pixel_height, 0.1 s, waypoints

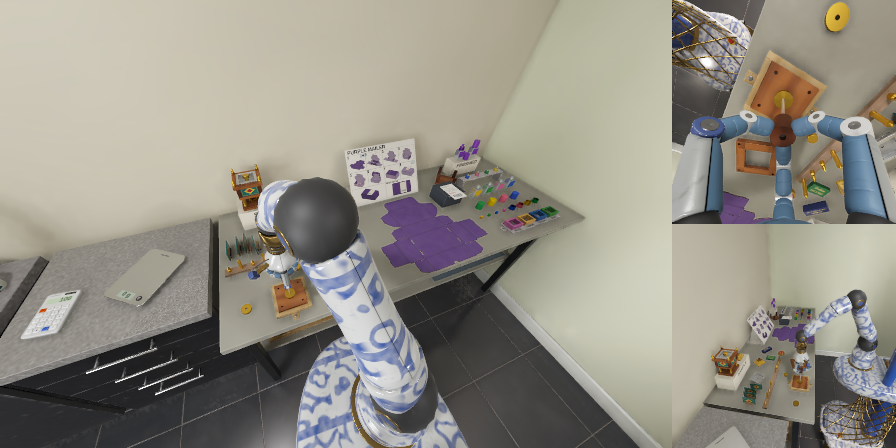R -163 632 393, -1 100 -3, -35 2 94, 21, tips 0 -20 132, 16 8 132, -15 8 132. Base. Camera 759, 0 70 71, 100 0 0

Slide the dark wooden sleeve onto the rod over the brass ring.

R286282095501500499485t500506497i491493493m509495495
